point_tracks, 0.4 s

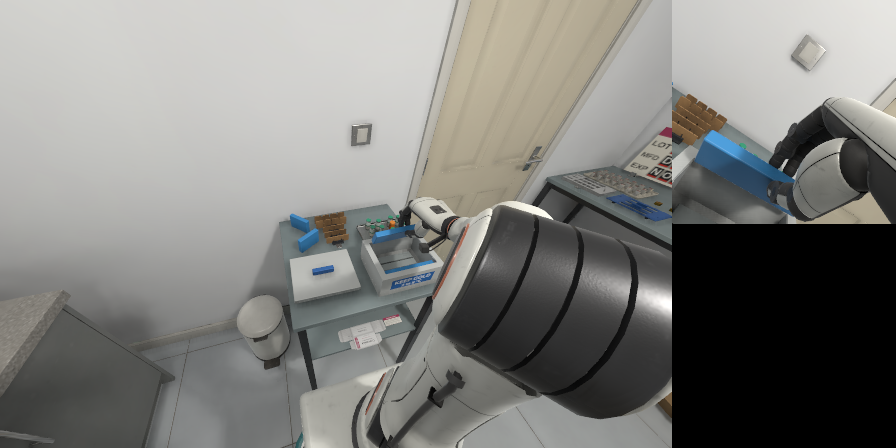R 249 13 786, -12 38 92, -23 -91 35, 14, tips 21 49 176, 34 84 178, 8 84 178, -15 61 80, -31 60 73. Base. Camera 710, 0 -76 -65
0: (422.2, 212.0, 0.676)
1: (407.7, 231.1, 0.780)
2: (404.4, 222.3, 0.792)
3: (0.021, 0.049, 0.176)
4: (0.034, 0.084, 0.178)
5: (0.008, 0.084, 0.178)
6: (-0.015, 0.061, 0.080)
7: (-0.031, 0.060, 0.073)
base: (0.000, 0.000, 0.000)

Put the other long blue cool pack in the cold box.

0: (421.8, 213.7, 0.681)
1: (406.6, 231.0, 0.787)
2: (404.6, 225.7, 0.794)
3: (0.024, 0.074, 0.168)
4: (0.032, 0.070, 0.173)
5: (0.008, 0.073, 0.172)
6: (-0.015, 0.062, 0.079)
